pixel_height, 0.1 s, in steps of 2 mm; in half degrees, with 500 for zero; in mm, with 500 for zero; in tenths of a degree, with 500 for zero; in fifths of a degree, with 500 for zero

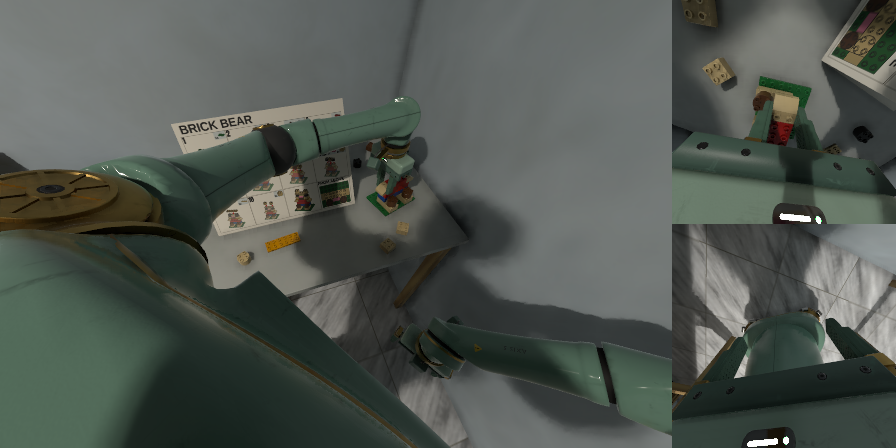R 205 679 63, 0 100 0, 77 0 -64, 110. L 143 472 474, 0 100 0, -56 0 83, 30. Base. Head 40 54. Camera 1315, 0 81 58, 100 0 0

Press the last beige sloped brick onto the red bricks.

R413353318 L384185421500500500513 B500500500 E500500
